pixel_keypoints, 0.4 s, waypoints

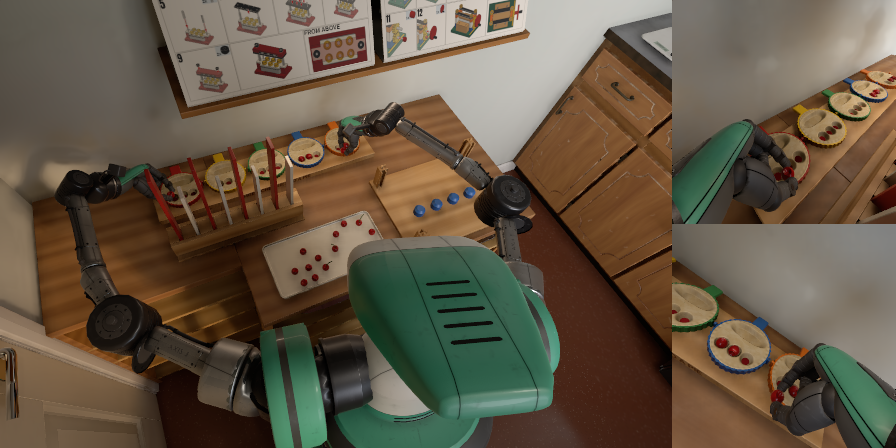R 25 -225 1118, -21 56 80, -50 -77 40, 5, tips 15 32 124, 16 60 126, 6 45 65, -10 42 58, -22 42 53. L -431 -80 972, 54 44 72, 4 84 -54, 5, tips 15 -33 124, 16 -61 125, 6 -45 65, -10 -41 58, -22 -41 53. Base. Camera 923, 9 -50 -86

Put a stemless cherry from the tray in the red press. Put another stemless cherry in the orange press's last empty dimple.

R512326520505376521502370518t501507498i501494498m500500500r500500500l500500500 L315399537352441541353434536t500494498i501507498m500500500r500500501l501500500 B500500500
